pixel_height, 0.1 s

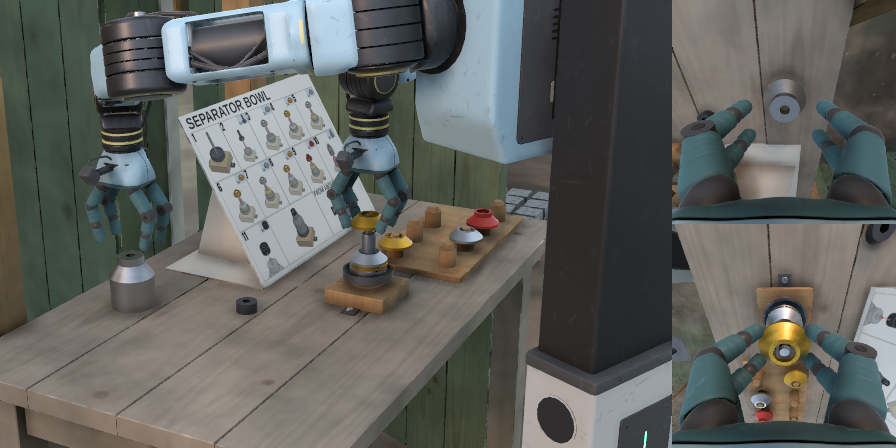R 51 520 1501, 1 100 0, -89 1 46, 41, tips 19 -28 131, 19 29 131, -19 29 131, -19 -29 131. L -310 537 1477, 1 100 0, -89 1 46, 66, tips 19 41 131, 19 -41 131, -19 -41 131, -19 41 131. Base. Camera 640, 0 33 94, 100 0 0

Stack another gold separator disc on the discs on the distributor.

R368224109500500501485t500506499i500490498m500490498r500509498 L129233103500500500501t500501500i500500500m500500500
